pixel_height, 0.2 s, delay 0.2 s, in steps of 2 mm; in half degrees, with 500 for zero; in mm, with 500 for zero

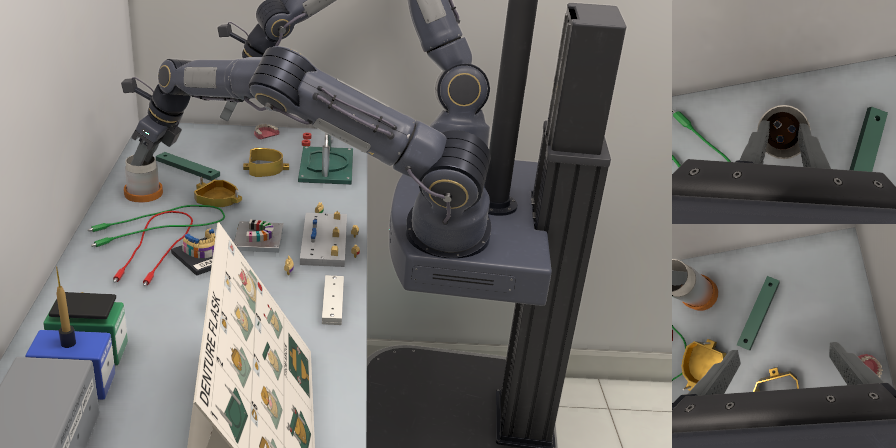R -210 738 1808, -44 90 5, 12 0 99, 109. L -383 798 1637, -44 89 15, 31 0 95, 35. Camera 1640, 2 50 87, 100 -3 0

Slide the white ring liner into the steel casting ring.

R231104451 L141163415500500500504
